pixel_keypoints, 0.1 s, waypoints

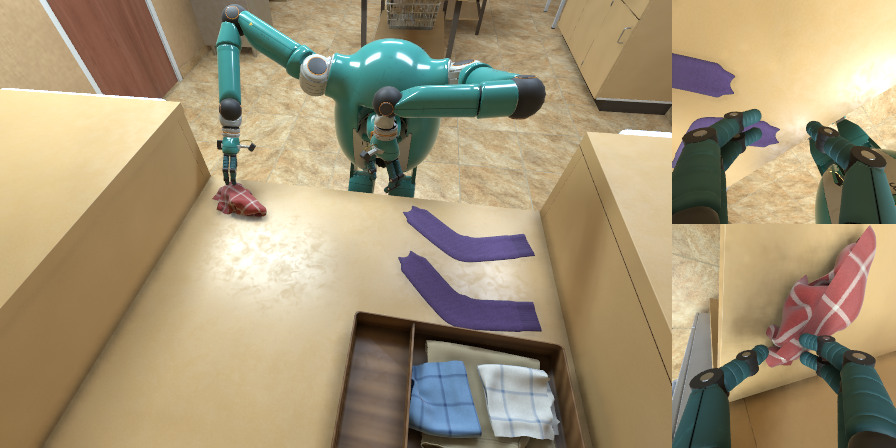R -368 -159 1234, -8 94 33, 10 34 -94, 34, tips 0 -26 145, 12 25 147, -12 25 146. L 131 -123 996, 3 71 71, -61 -54 57, 49, tips 0 34 145, 12 -33 147, -12 -33 147. Base. Camera 878, -5 -64 -77

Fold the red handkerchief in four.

R396382501397432497395436505t500500500i500501499m500501500 L547380501535425503554444498t500500500m500500500 B500500500
